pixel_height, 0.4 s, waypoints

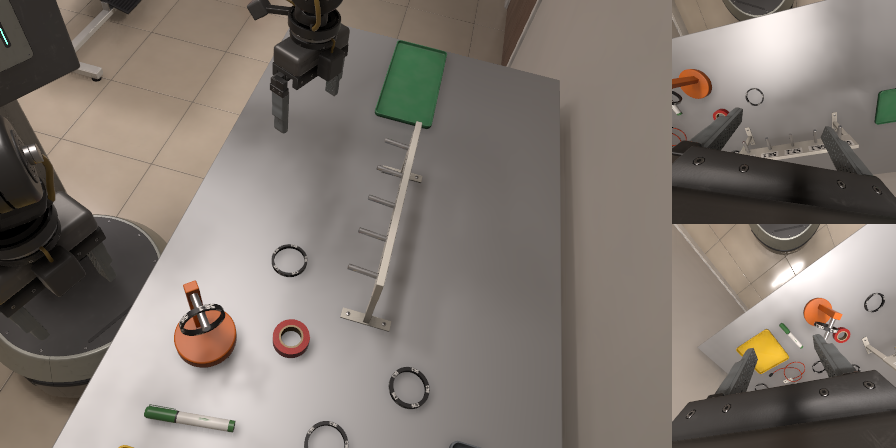R -235 521 246, 3 100 0, 58 -2 82, 78. L 13 526 594, 0 100 0, 63 0 78, 110. Camera 813, 9 81 57, 99 -11 0

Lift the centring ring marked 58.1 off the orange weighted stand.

R099305255496457477454 L306103287
